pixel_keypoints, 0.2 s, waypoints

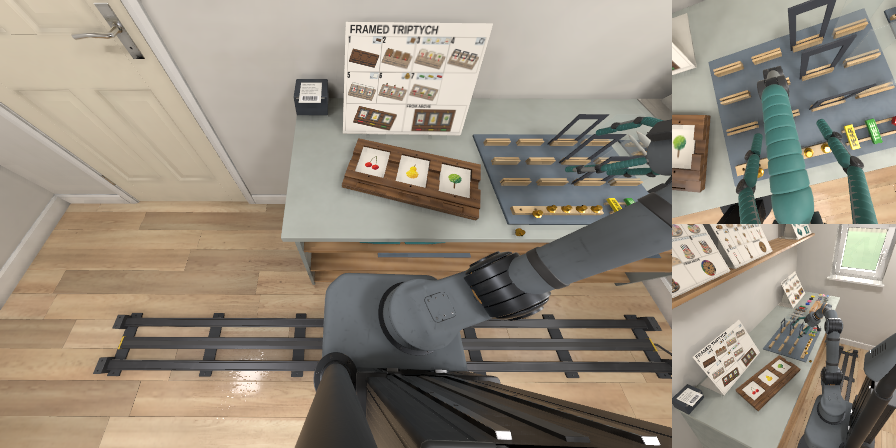R 673 -172 586, 0 -17 98, 90 -43 -8, 113. Base. Camera 564, 0 -47 -89

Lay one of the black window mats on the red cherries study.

R844404495750421497804383482 B500500500
